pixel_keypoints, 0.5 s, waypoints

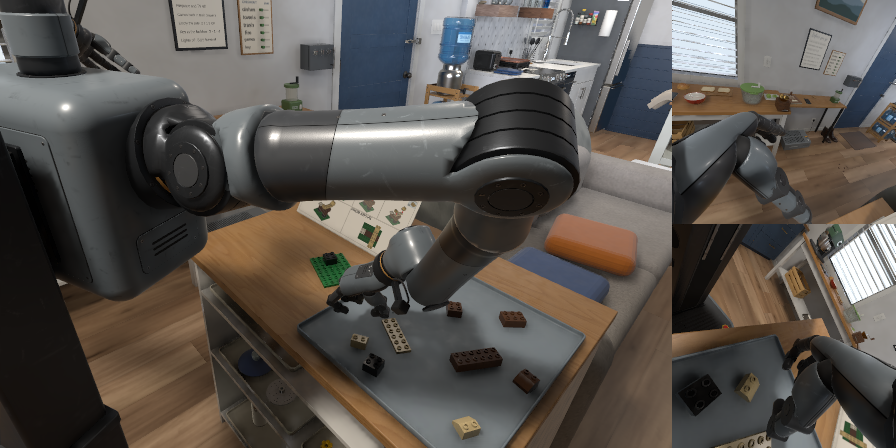R 50 179 809, 12 72 68, -93 -15 32, 27, tips 18 16 108, 27 76 109, 6 44 75, -13 40 67. L -493 -363 930, 55 38 74, 66 34 -67, 96, tips 17 13 122, 29 -106 123, 6 -107 125, -18 -107 121. Base. Camera 617, 4 -87 -48

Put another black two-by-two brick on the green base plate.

R531638410547700416523678432t500500500i500500500m500501499r500500500 L237212499 B500500500
